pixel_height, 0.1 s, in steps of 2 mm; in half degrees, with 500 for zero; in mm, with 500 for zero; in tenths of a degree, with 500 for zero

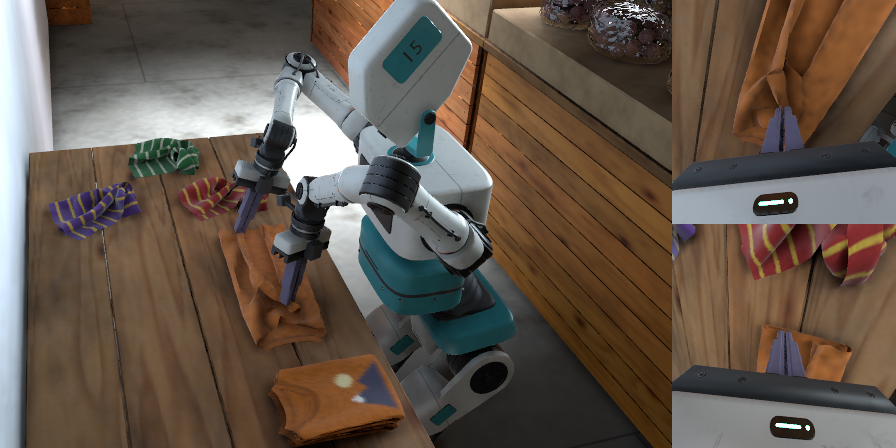R -177 1039 1615, -34 93 -11, 89 36 29, 2. L -46 1029 1331, -18 98 -7, 65 17 74, 4. Base. Camera 1864, 3 53 85, 100 -6 0

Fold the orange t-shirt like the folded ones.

R240226413500500499501 L287296418500500499498 B500500500
